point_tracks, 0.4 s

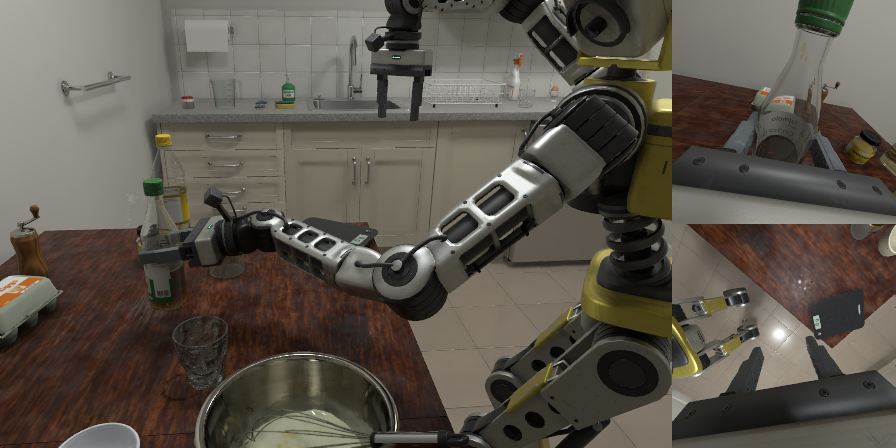R 125 -223 930, -2 93 38, -85 -21 48, 60. L -319 43 816, -99 15 6, 0 -38 93, 64. Camera 1261, 1 -93 -38
0: (401.2, 48.5, 0.885)
1: (415.5, 114.1, 0.911)
2: (379.3, 110.4, 0.949)
10: (220.3, 237.1, 0.809)
11: (162.5, 237.5, 0.855)
12: (145.3, 257.9, 0.777)

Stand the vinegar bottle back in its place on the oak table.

0: (401.4, 48.4, 0.885)
1: (415.7, 114.0, 0.911)
2: (379.5, 110.3, 0.950)
10: (207.1, 255.1, 0.816)
11: (147.3, 257.2, 0.852)
12: (133.2, 276.8, 0.783)
